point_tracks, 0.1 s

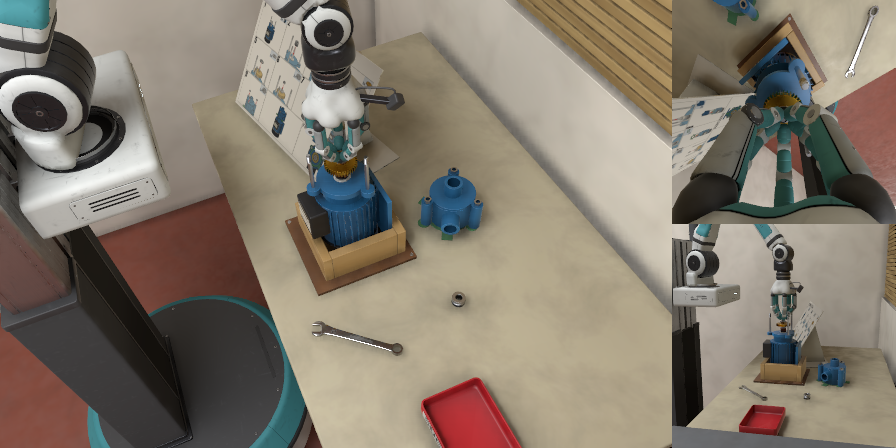R 6 -128 1008, 8 62 78, -93 32 -16, 9, tips 0 -13 147, 12 -4 147, 8 10 147, -7 10 147, -12 -4 147. Base. Camera 973, -8 -62 -78
0: (332.4, 92.3, 0.914)
1: (346.4, 145.3, 1.010)
2: (330.3, 150.5, 1.005)
3: (0.000, -0.013, 0.147)
4: (0.012, -0.004, 0.147)
5: (0.008, 0.010, 0.147)
6: (-0.007, 0.010, 0.147)
7: (-0.012, -0.004, 0.147)
base: (0.000, 0.000, 0.000)

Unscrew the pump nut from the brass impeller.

0: (332.3, 93.9, 0.917)
1: (346.2, 146.7, 1.013)
2: (330.5, 151.8, 1.009)
3: (0.000, -0.012, 0.147)
4: (0.011, -0.004, 0.147)
5: (0.008, 0.010, 0.146)
